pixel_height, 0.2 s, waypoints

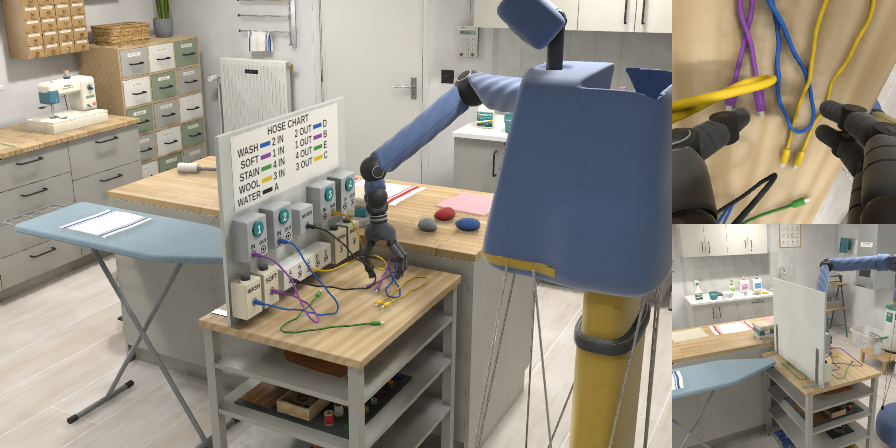R 142 1062 2630, 10 99 -10, 91 -14 -38, 75, tips 0 -49 176, 15 48 178, -15 48 178. Base. Camera 1134, -1 32 95, 100 2 0

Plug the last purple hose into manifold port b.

R383282033500500501500t500500500i500499499m500500499 B500500500
